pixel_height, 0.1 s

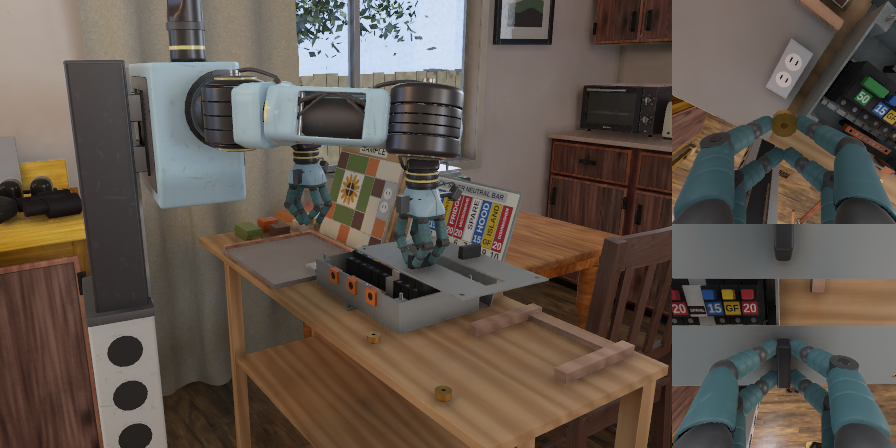R 152 351 1044, 0 100 -1, 52 -1 -86, 7, tips 19 -12 130, 19 12 131, -19 11 130, -19 -12 130. L -70 351 1337, 1 100 -1, 88 -1 -48, 20, tips 19 18 131, 19 -18 130, -19 -7 127, -19 7 127. Base. Camera 497, 0 26 96, 100 2 0

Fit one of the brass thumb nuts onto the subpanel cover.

R397247147501500500493t500530481i500457466m500459466r500540468 L307217148501500500485t500490497i500516494m500504499r500496499 B500500500
